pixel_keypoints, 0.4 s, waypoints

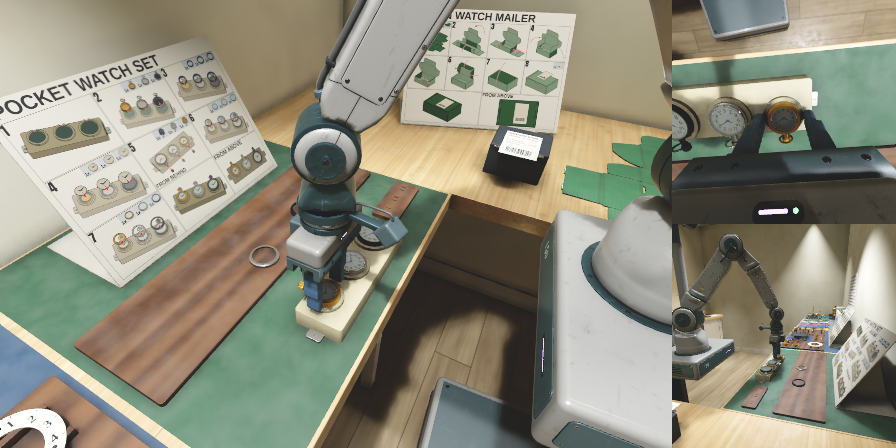R -14 89 540, -2 77 63, -48 55 -68, 51. Base. Camera 468, 2 -77 -64

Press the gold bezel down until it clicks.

R489483487 B500500500
